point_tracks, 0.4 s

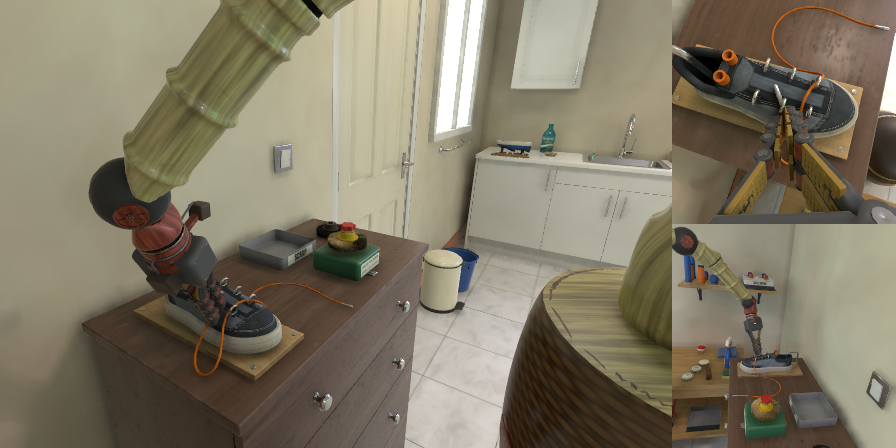R -215 145 629, 7 65 76, 97 12 -19, 3. Base. Camera 440, 1 -94 -33
0: (183.4, 268.6, 0.538)
1: (204.1, 306.3, 0.631)
2: (216.2, 308.5, 0.627)
base: (0.000, 0.000, 0.000)

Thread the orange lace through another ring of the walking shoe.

0: (183.0, 268.3, 0.538)
1: (201.2, 305.6, 0.632)
2: (218.6, 308.6, 0.626)
